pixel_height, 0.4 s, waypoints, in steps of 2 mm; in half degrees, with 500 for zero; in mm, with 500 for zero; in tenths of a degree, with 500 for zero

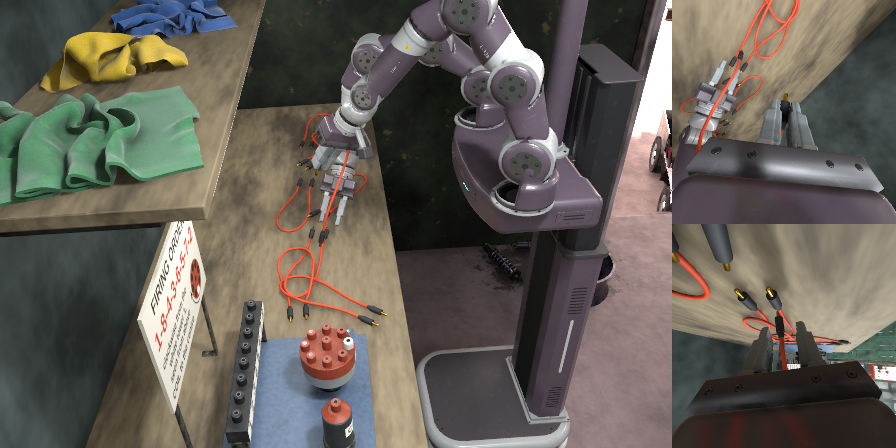R -73 951 1341, -29 70 -65, 96 20 -21, 34. L -76 684 1200, -51 83 20, -82 -41 -41, 14. Base. Camera 1831, -3 58 81, 100 6 0

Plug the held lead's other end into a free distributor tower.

R322234427498499505500 L320161574500500500487 B500500500
